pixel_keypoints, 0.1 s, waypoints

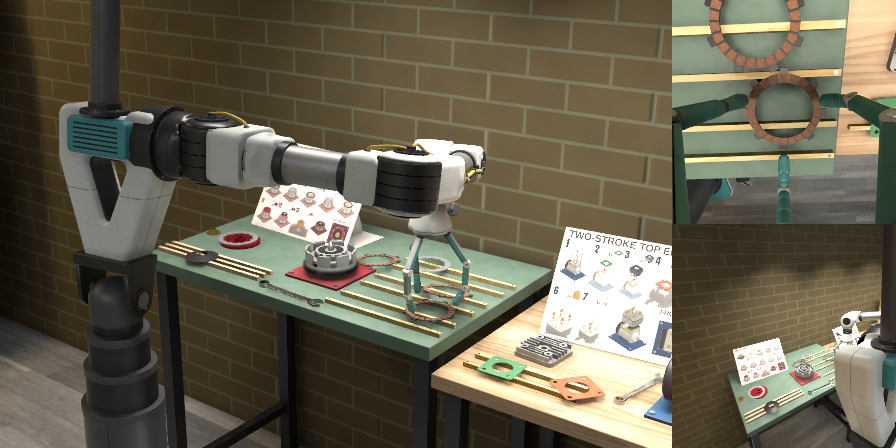R 188 151 1985, 2 94 33, 33 31 -89, 95, tips 0 -54 199, 46 27 199, -47 27 199. Camera 827, -1 -95 -32

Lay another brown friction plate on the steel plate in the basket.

R592541503579606504604641502t500500500i500500500m500501500
